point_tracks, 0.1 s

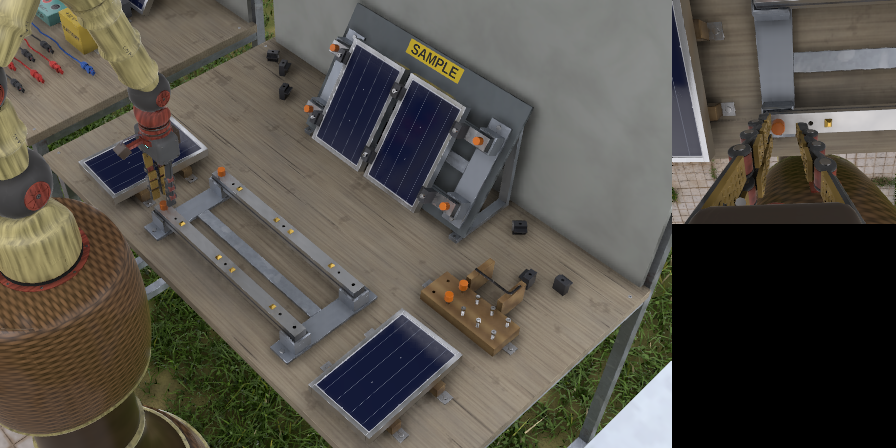R -372 -67 1944, -3 70 72, 67 54 -51, 28. Base. Camera 1475, 0 -69 -73
0: (157.7, 150.5, 1.858)
1: (157.8, 186.3, 1.956)
2: (170.5, 198.0, 1.932)
base: (0.000, 0.000, 0.000)

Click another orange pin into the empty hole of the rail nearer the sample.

0: (178.1, 150.9, 1.834)
1: (177.1, 187.2, 1.932)
2: (190.2, 199.1, 1.907)
